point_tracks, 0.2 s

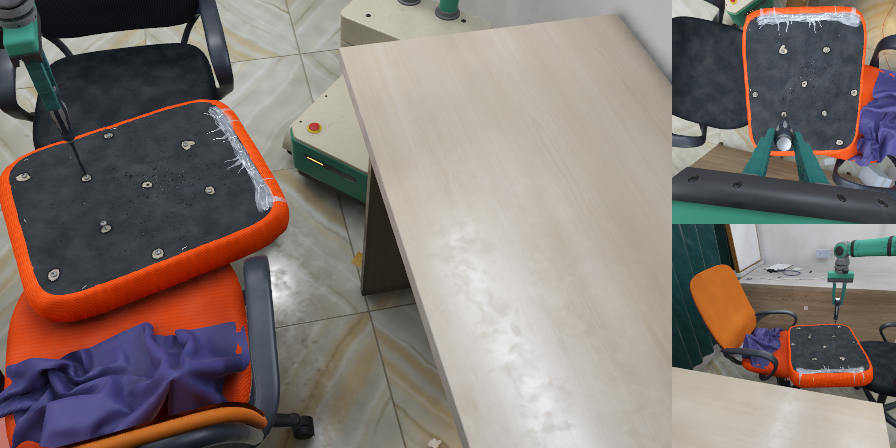R -519 -234 1209, -1 61 79, 30 76 -58, 35. Camera 1684, 1 -61 -79
0: (26.3, 39.9, 1.114)
1: (49.1, 84.9, 1.225)
2: (50.6, 104.3, 1.193)

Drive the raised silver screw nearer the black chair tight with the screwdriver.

0: (27.4, 42.1, 1.117)
1: (47.6, 89.1, 1.224)
2: (54.1, 103.9, 1.200)
